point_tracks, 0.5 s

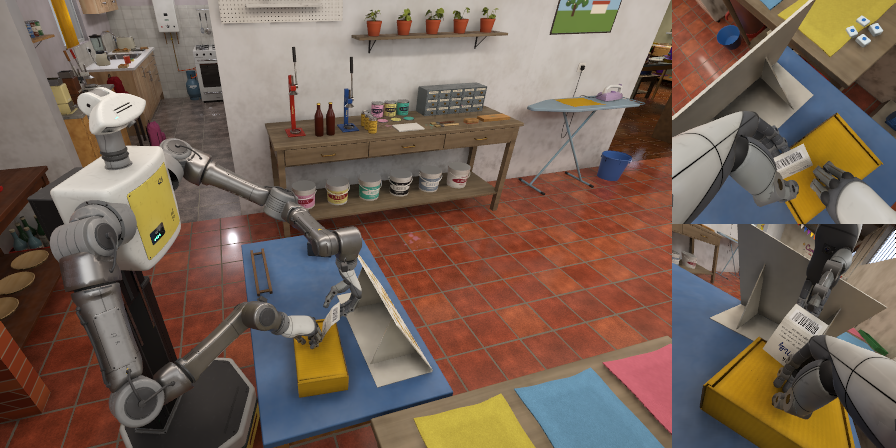R -93 371 1186, 8 74 67, 97 -22 13, 7, tips 17 39 134, 25 61 135, 7 62 135, -11 62 131. L -5 265 1165, -61 75 24, -78 -51 -36, 36, tips 14 -24 134, 25 -76 136, 6 -76 135, -11 -77 131. Base. Camera 1821, 0 -84 -54
0: (300.6, 317.5, 1.106)
1: (301.9, 339.9, 1.184)
2: (310.1, 337.8, 1.188)
3: (0.017, 0.039, 0.134)
4: (0.025, 0.061, 0.135)
5: (0.007, 0.062, 0.135)
6: (-0.011, 0.062, 0.131)
10: (357.2, 280.0, 1.135)
11: (326.3, 303.4, 1.154)
12: (340.2, 311.1, 1.175)
13: (0.014, -0.024, 0.134)
14: (0.025, -0.076, 0.136)
15: (0.006, -0.076, 0.135)
16: (-0.011, -0.077, 0.131)
base: (0.000, 0.000, 0.000)

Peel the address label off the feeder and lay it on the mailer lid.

0: (300.5, 318.9, 1.108)
1: (300.6, 341.4, 1.186)
2: (310.9, 338.7, 1.191)
3: (0.016, 0.032, 0.136)
10: (357.2, 278.8, 1.137)
11: (326.3, 302.0, 1.156)
12: (339.8, 309.7, 1.176)
13: (0.014, -0.025, 0.134)
14: (0.025, -0.077, 0.136)
15: (0.007, -0.076, 0.135)
16: (-0.011, -0.077, 0.132)
